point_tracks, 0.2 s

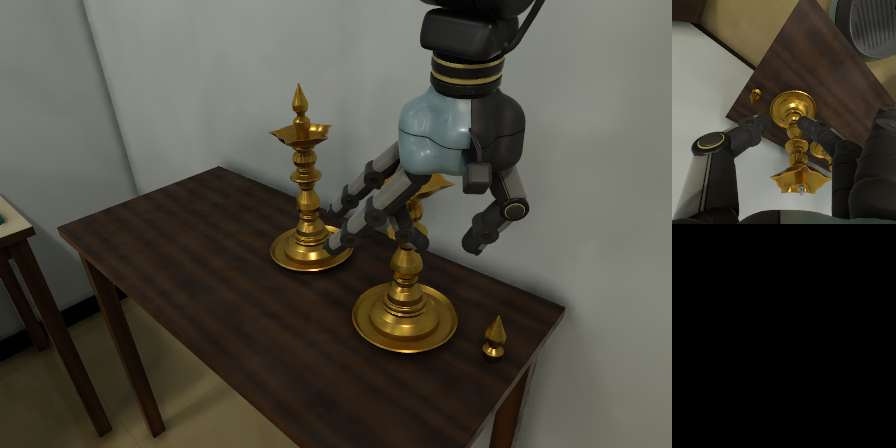R 123 14 513, 6 77 63, -99 -2 12, 35, tips 0 -30 176, 30 122 160, 0 28 178, -30 125 157. Camera 522, -4 -86 -50
0: (456.7, 139.8, 0.437)
1: (470.6, 235.8, 0.510)
2: (420.3, 234.5, 0.517)
3: (0.000, -0.030, 0.176)
4: (0.030, 0.122, 0.160)
5: (0.000, 0.028, 0.178)
6: (-0.030, 0.125, 0.157)

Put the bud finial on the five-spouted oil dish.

0: (472.5, 151.6, 0.451)
1: (482.4, 244.7, 0.522)
2: (433.7, 247.6, 0.522)
4: (0.030, 0.125, 0.156)
